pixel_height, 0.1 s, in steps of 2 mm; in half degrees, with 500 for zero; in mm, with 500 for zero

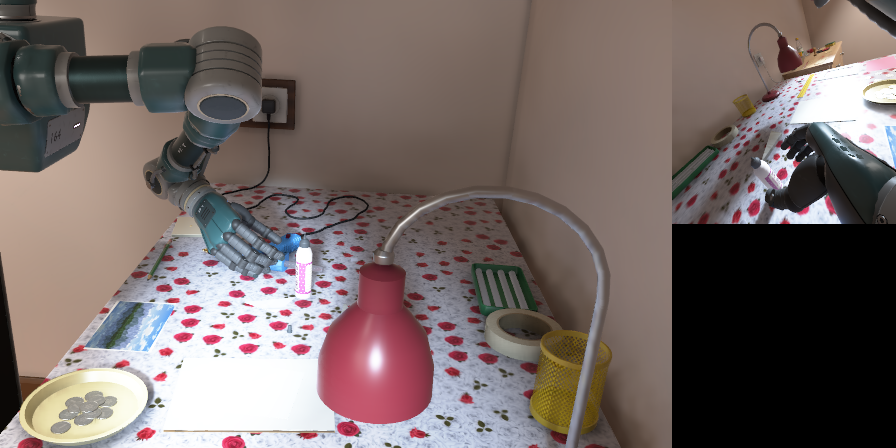R -81 421 980, 85 53 8, 9 -1 -100, 56, tips 15 9 125, 20 85 126, 4 75 123, -13 78 121, -27 82 109. Camera 1249, 2 36 93, 100 -4 0

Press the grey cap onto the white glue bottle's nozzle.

R273246414500500500511t500480498i495518498m502469459r502461459l507458476
